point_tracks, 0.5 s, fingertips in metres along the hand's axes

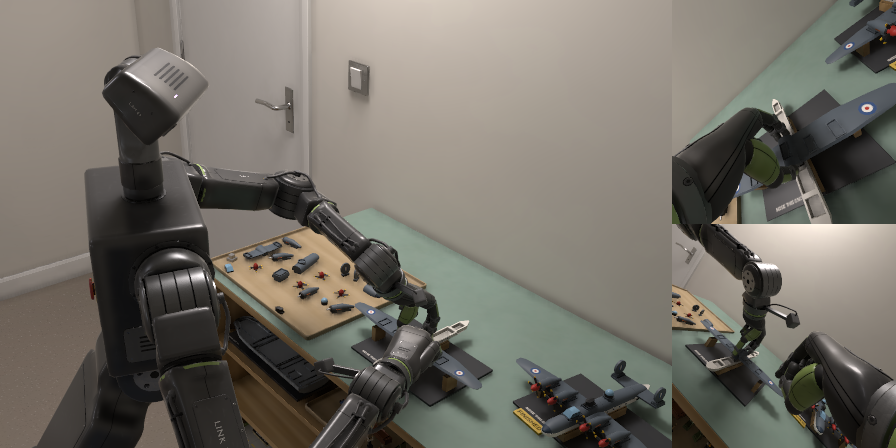R 136 239 1332, 28 42 86, 36 -88 31, 0, tips 21 44 80, 18 47 124, 6 44 74, -10 40 66, -22 38 59. L 162 228 1548, -2 89 46, -79 27 -55, 45, tips 14 -16 124, 23 -77 125, 6 -77 125, -10 -43 56, -22 -41 51. Base. Camera 969, 1 -89 -45
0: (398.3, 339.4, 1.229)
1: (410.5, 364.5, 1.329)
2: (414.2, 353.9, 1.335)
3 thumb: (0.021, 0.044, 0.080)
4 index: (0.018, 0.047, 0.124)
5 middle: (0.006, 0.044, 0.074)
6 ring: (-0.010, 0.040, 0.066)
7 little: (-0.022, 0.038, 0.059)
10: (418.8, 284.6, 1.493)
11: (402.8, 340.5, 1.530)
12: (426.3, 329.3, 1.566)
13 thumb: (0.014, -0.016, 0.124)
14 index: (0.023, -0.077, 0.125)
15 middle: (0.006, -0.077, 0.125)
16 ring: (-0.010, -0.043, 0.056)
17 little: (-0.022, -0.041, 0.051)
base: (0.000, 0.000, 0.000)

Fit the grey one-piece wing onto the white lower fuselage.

0: (398.2, 339.3, 1.229)
1: (410.5, 364.5, 1.329)
2: (414.2, 353.8, 1.335)
4 index: (0.018, 0.048, 0.125)
5 middle: (0.006, 0.044, 0.075)
10: (418.0, 288.5, 1.495)
11: (405.1, 342.9, 1.536)
12: (423.1, 334.0, 1.564)
13 thumb: (0.017, -0.052, 0.113)
14 index: (0.022, -0.058, 0.122)
15 middle: (0.005, -0.059, 0.120)
16 ring: (-0.011, -0.043, 0.055)
17 little: (-0.021, -0.041, 0.051)
